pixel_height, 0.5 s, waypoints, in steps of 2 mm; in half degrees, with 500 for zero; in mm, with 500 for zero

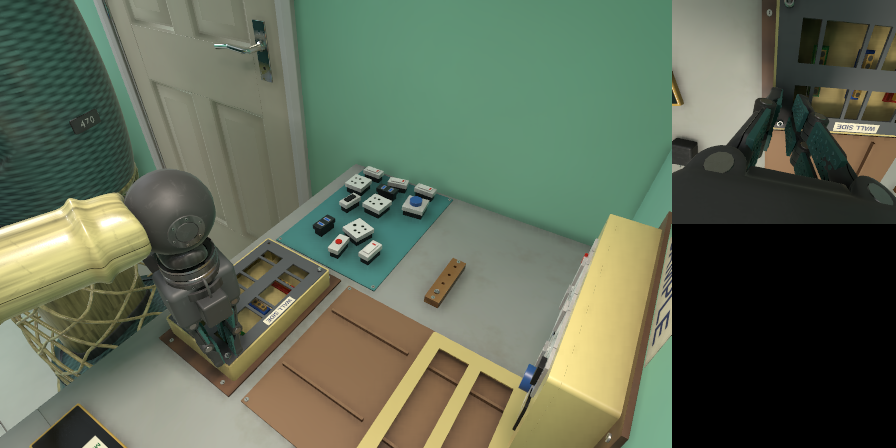R -181 479 330, -1 100 2, 76 0 65, 16. Camera 1321, -2 64 77, 100 4 0

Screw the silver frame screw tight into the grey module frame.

R212350420500394501500
